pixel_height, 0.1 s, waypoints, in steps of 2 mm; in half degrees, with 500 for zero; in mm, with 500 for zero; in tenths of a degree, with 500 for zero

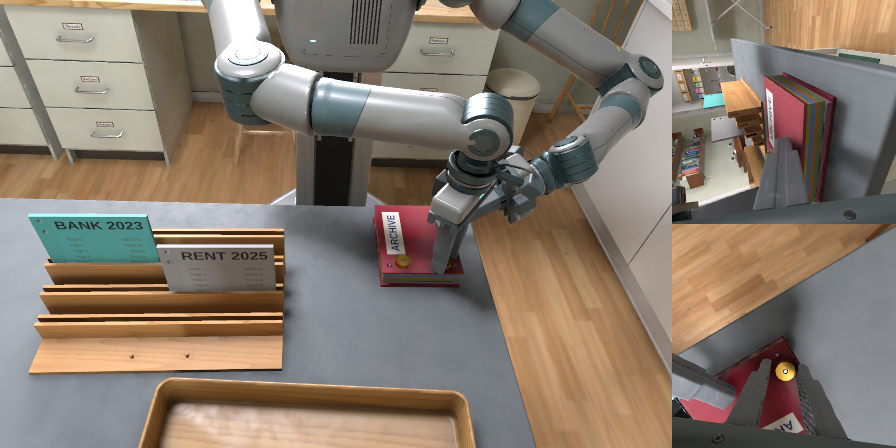R 213 621 550, 0 100 0, -61 0 -80, 34. L 224 626 633, -88 37 -31, 35 93 14, 0. Base. Camera 1479, 3 71 71, 100 -5 0

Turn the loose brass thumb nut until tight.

R444258428500455500501 L440231417505500495501 B500499500
